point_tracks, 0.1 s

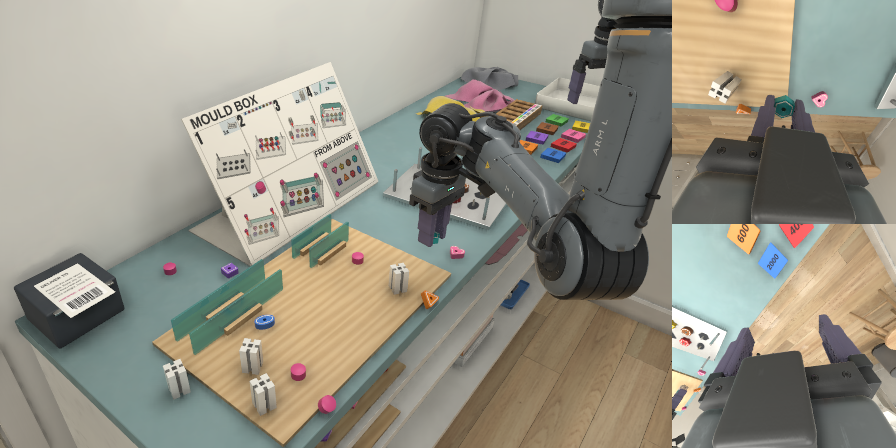R 601 -299 1253, -1 82 57, 98 -11 18, 94. L 177 19 990, -1 83 56, 73 -38 57, 27. Base. Camera 655, 1 -82 -57
0: (607.6, 42.5, 1.185)
1: (570.6, 96.5, 1.243)
2: (614.3, 93.0, 1.263)
10: (438.9, 175.9, 0.922)
11: (439.2, 228.2, 1.003)
12: (423.2, 238.1, 0.976)
base: (0.000, 0.000, 0.000)

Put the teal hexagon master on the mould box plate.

0: (607.7, 42.4, 1.185)
1: (570.6, 96.4, 1.243)
2: (614.3, 92.9, 1.263)
10: (452.1, 161.2, 0.967)
11: (447.0, 214.4, 1.041)
12: (441.2, 218.7, 1.029)
